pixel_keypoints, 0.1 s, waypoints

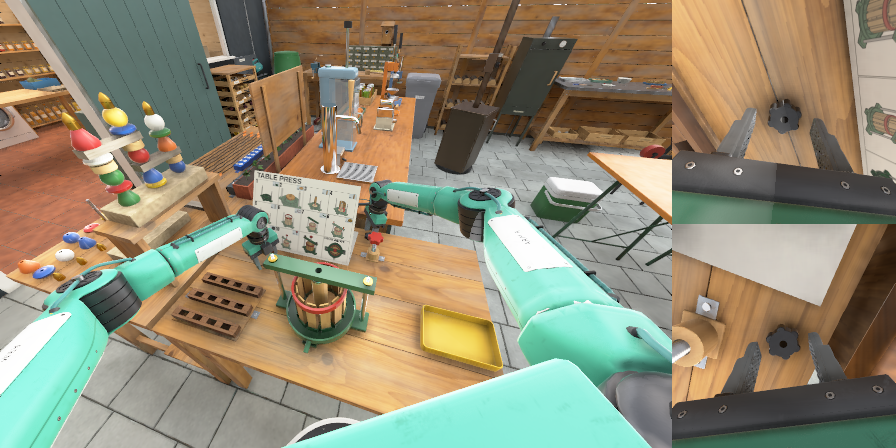R 143 37 942, -12 76 64, -25 -65 72, 53. L -255 136 831, 1 74 68, 69 -49 53, 60. Base. Camera 694, 0 -74 -67

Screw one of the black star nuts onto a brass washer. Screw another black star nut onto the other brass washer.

R539483512536525512530507511 L424526515441549514422568514 B500499500
